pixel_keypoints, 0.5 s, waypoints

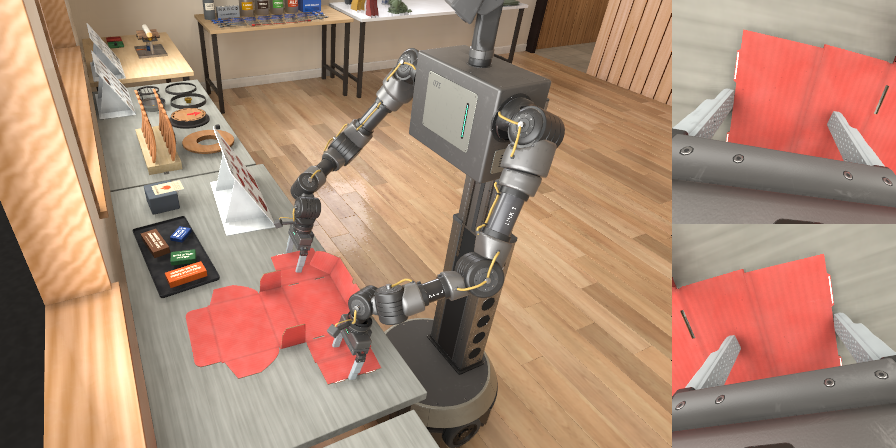R -148 124 1756, -26 86 45, -35 -52 78, 110. L 24 378 1396, -26 84 48, -37 -54 75, 110. Base. Camera 1125, 3 -82 -57

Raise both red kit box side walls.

R465509500463567500453539496 L515632510497665503515708495 B500500500
